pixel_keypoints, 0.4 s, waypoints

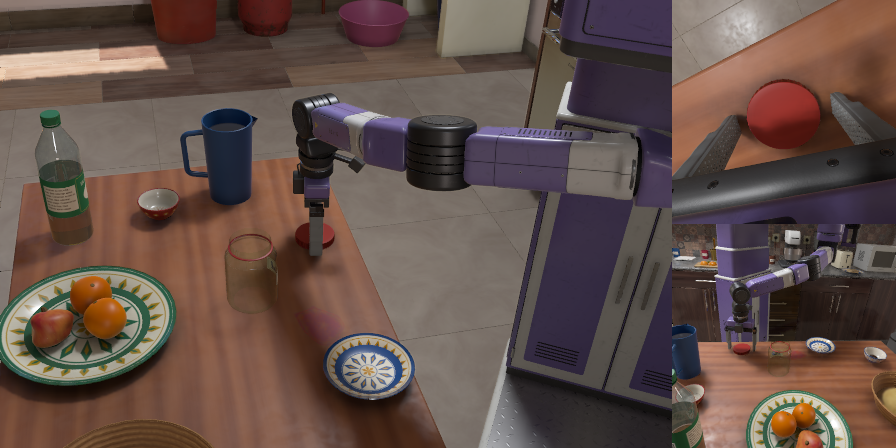R -41 16 1612, -3 81 58, 4 58 -81, 104. Camera 964, 3 -82 -58

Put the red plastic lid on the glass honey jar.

R480436501478485501478539501
